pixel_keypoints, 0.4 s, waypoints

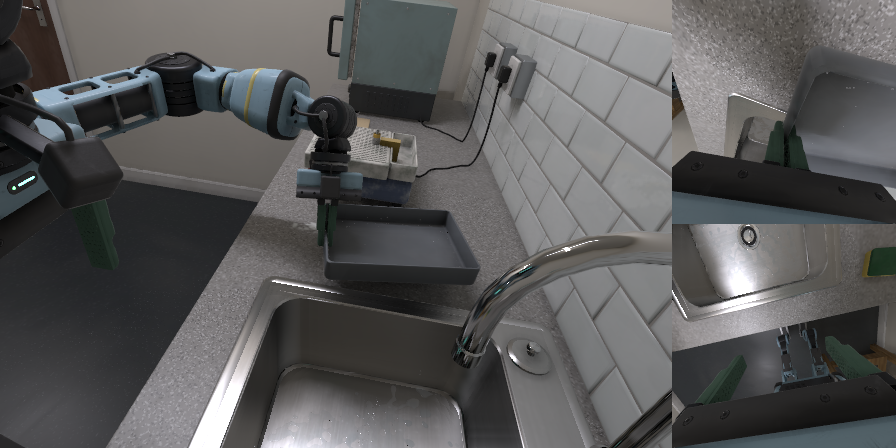R -208 60 272, -10 82 57, -15 55 -82, 110. L -19 27 675, -7 98 16, 99 5 10, 4. Camera 485, 10 -82 -57

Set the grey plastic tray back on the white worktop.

R141392499 L467400624464490619455488624
